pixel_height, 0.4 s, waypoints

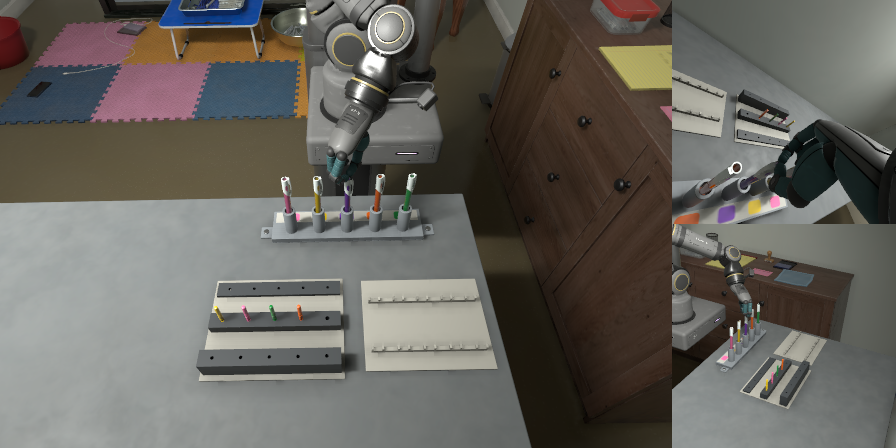R 6 464 453, -6 100 -8, -63 -10 -77, 0, tips 14 31 90, 16 44 92, 6 38 53. Base. Camera 602, -1 79 62, 100 2 0

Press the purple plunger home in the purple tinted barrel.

R344178140500500500501t503516491i503485490m500500500 B500500500
